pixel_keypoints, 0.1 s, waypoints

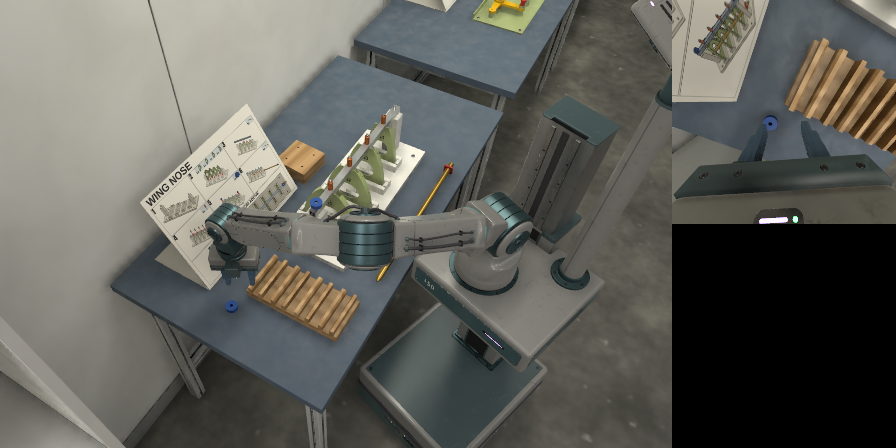R -235 137 1370, 0 62 78, 100 1 -2, 48. Base. Camera 1255, 0 -62 -78

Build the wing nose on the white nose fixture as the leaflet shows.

R392556506385598504413596508 B500500500
